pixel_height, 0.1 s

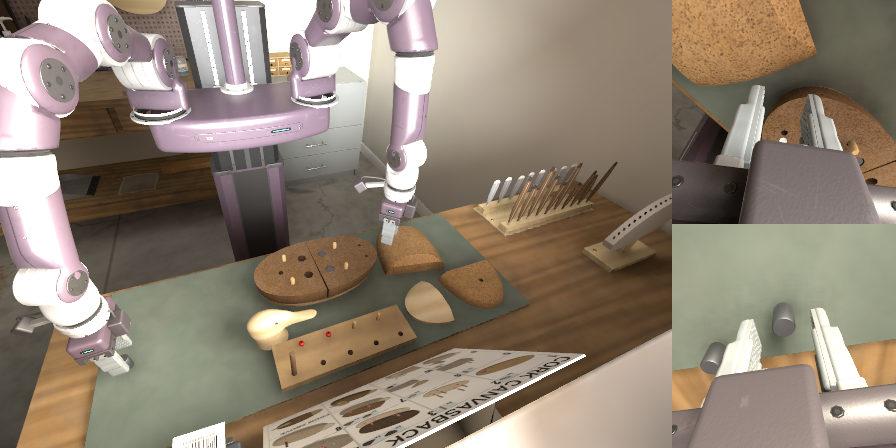R -391 591 280, 0 100 1, 37 1 -93, 44. L 155 522 570, 0 100 0, -41 0 -91, 33. Base. Camera 644, 3 65 76, 100 -4 0

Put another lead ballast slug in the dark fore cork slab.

R121357044500500500500 L388233122 B500500500
